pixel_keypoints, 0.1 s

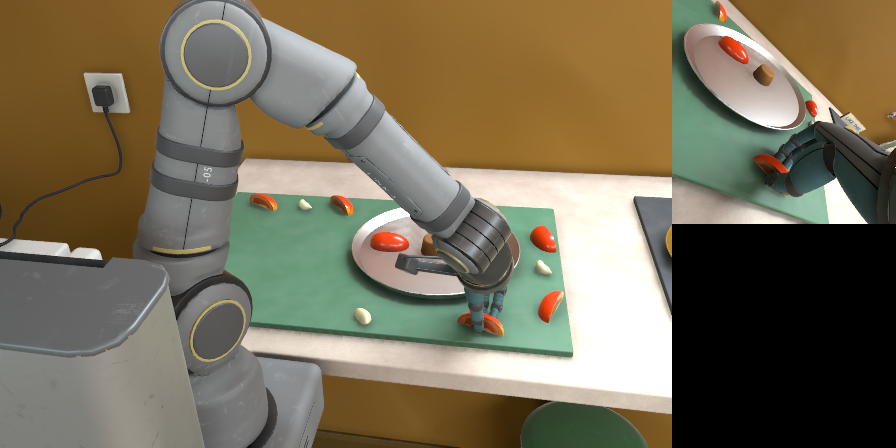R 190 121 863, 5 86 51, 50 -47 73, 15, tips 13 24 105, 18 52 106, 3 52 106. Base. Camera 1461, -5 -86 -51

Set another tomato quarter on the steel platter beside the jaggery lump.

R652508493642634500648620487t500508498i500496499m500497499 B500500500
